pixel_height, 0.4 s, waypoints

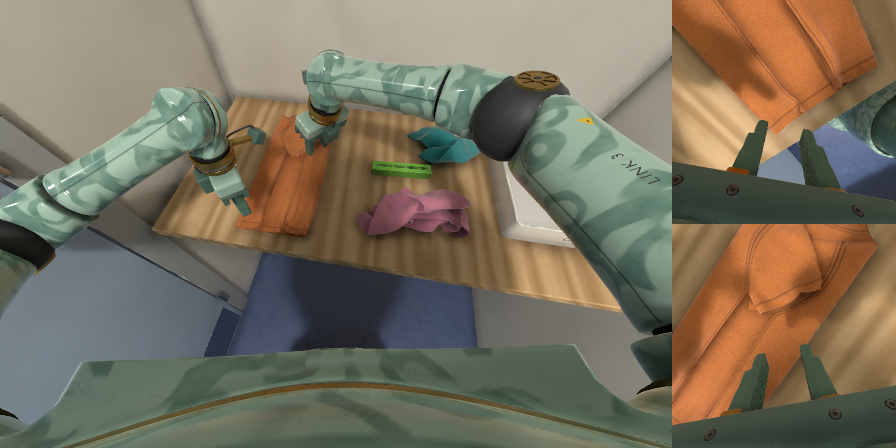R -49 428 478, -19 95 25, 78 -1 63, 36. L -206 428 301, 0 100 0, 50 0 -86, 36. Base. Camera 513, 0 87 50, 100 0 0

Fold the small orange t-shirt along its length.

R303186076502451498500 L239203071503550500500 B500500500
